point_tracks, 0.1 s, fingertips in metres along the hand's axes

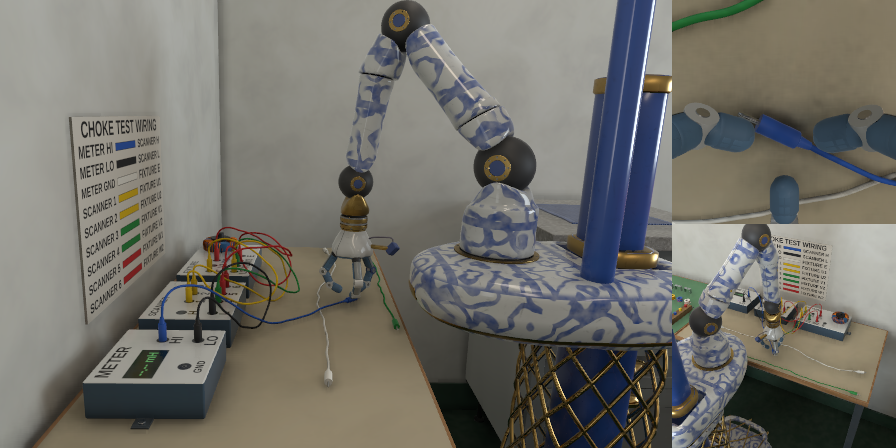R 32 156 1135, -4 98 20, -74 11 -66, 38, tips 0 -27 133, 23 14 133, -23 14 132. Base. Camera 1210, 3 -98 -21
0: (351.8, 240.7, 1.110)
1: (358.4, 290.4, 1.154)
2: (339.6, 295.5, 1.115)
3 thumb: (0.000, -0.027, 0.133)
4 index: (0.023, 0.014, 0.133)
5 middle: (-0.023, 0.014, 0.132)
base: (0.000, 0.000, 0.000)

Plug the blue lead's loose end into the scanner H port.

0: (351.6, 243.1, 1.111)
1: (358.2, 292.7, 1.155)
2: (339.6, 297.8, 1.117)
4 index: (0.023, 0.013, 0.133)
5 middle: (-0.023, 0.014, 0.133)
